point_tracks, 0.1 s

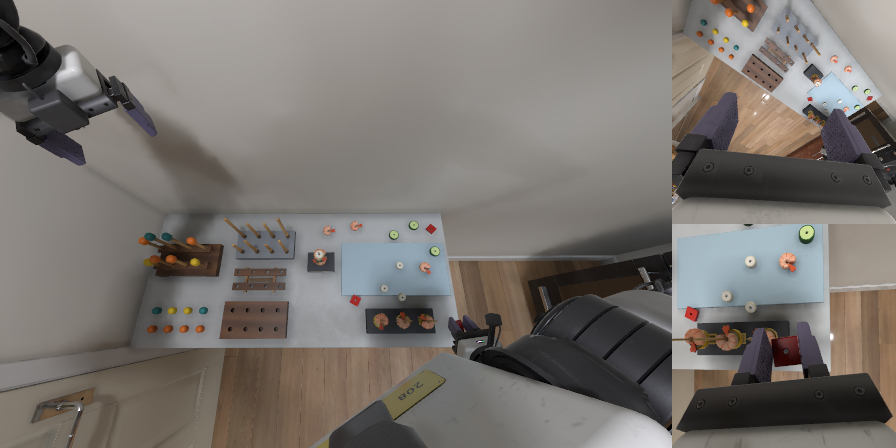R 343 279 677, -8 -35 93, 99 -12 4, 31. L -333 -130 359, 0 36 93, 86 -47 18, 94. Base. Head -30 69. Camera 924, 0 -36 -93
0: (487.2, 361.2, 0.565)
1: (449.6, 324.6, 0.676)
2: (467.2, 322.2, 0.678)
10: (7.2, 52.3, 0.247)
11: (148.1, 119.9, 0.369)
12: (68.2, 151.0, 0.349)
base: (0.000, 0.000, 0.000)
head: (-0.526, 1.200)

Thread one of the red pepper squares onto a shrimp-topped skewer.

0: (475.0, 357.1, 0.552)
1: (438.9, 320.4, 0.663)
2: (456.3, 317.9, 0.665)
10: (7.1, 52.2, 0.247)
11: (148.1, 119.8, 0.369)
12: (68.1, 151.0, 0.349)
